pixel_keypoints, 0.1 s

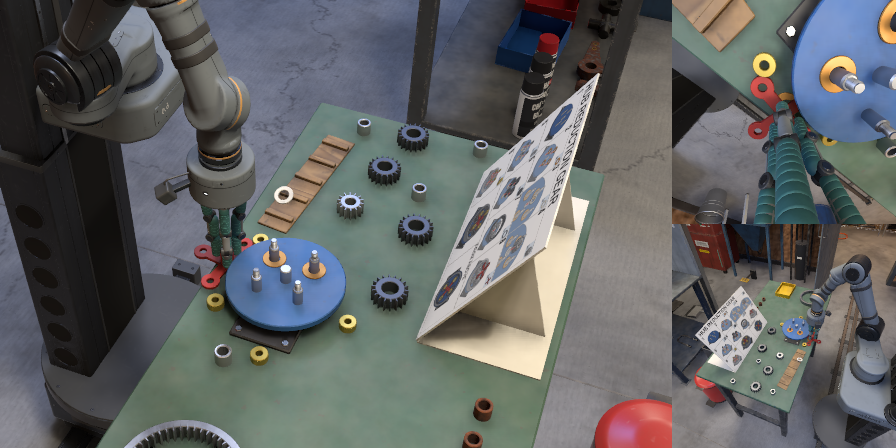R -175 45 1531, -3 72 70, 92 29 -26, 21. Base. Camera 1135, 3 -72 -70

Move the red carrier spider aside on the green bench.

R386460499381537498399547499 B500500500
